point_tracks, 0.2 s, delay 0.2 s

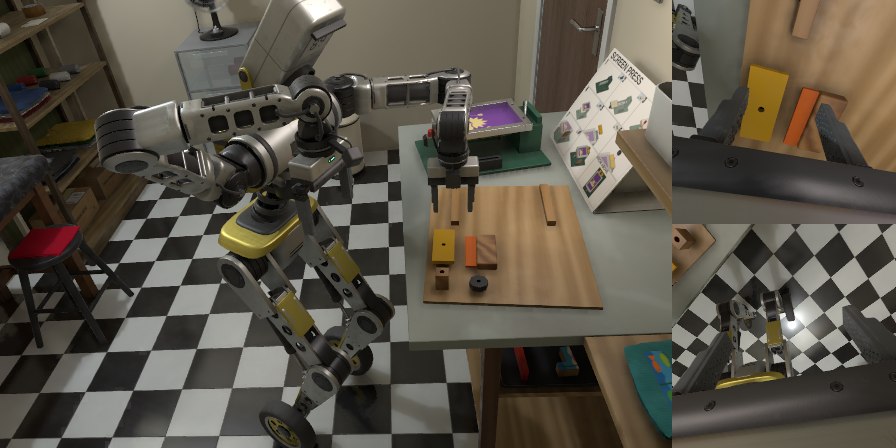R -13 -26 950, 13 81 58, -56 54 -63, 110. L 276 -42 1261, 13 80 58, 98 -1 -20, 68. Base. Camera 836, -13 -81 -58
0: (317.6, 148.5, 0.881)
1: (347.5, 189.9, 0.991)
2: (306.2, 228.4, 0.909)
10: (451.8, 160.8, 1.192)
11: (470.9, 204.8, 1.253)
12: (433.0, 205.5, 1.270)
base: (0.000, 0.000, 0.000)

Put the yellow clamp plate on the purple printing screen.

0: (317.5, 148.5, 0.881)
1: (347.5, 189.9, 0.991)
2: (306.2, 228.4, 0.909)
10: (441.0, 176.6, 1.160)
11: (461.1, 221.3, 1.220)
12: (422.3, 221.1, 1.240)
